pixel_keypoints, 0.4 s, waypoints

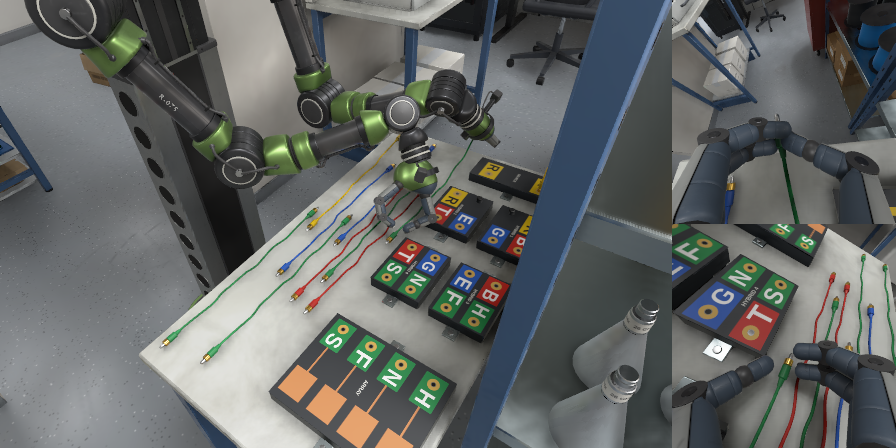R 126 13 925, -33 94 3, -94 -33 -5, 19, tips 0 -19 129, 12 17 130, -12 18 131. L 362 -233 1133, 37 -3 93, 69 68 -25, 0, tips 0 6 128, 12 -2 128, -12 -13 132. Base. Camera 689, -7 -73 -69

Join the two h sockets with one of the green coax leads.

R577435501563518518549510522t500502499i500498500m500498499 L638349500645366499637357501t500495498i500502499m500514490 B500500500
